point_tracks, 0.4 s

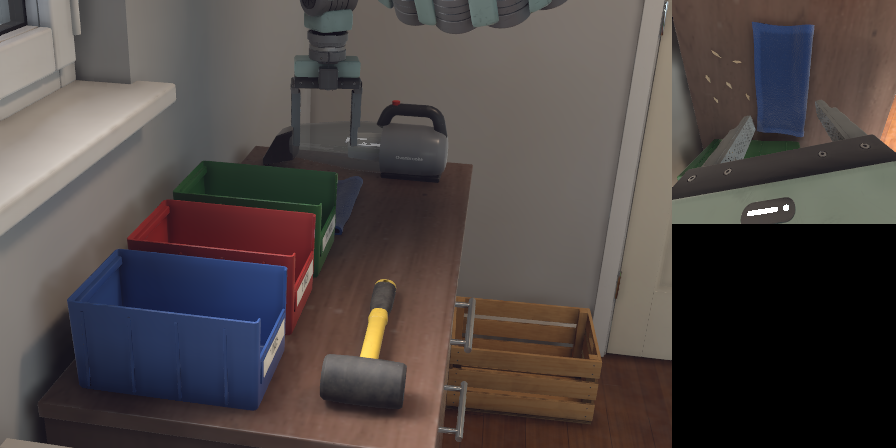R -19 -153 1589, -3 92 40, 100 0 8, 90. Camera 1479, 3 -92 -40
0: (325.8, 70.9, 1.541)
1: (293.2, 137.1, 1.584)
2: (354.8, 137.4, 1.593)

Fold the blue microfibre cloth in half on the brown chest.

0: (325.7, 69.9, 1.543)
1: (293.5, 136.2, 1.586)
2: (355.0, 136.2, 1.595)
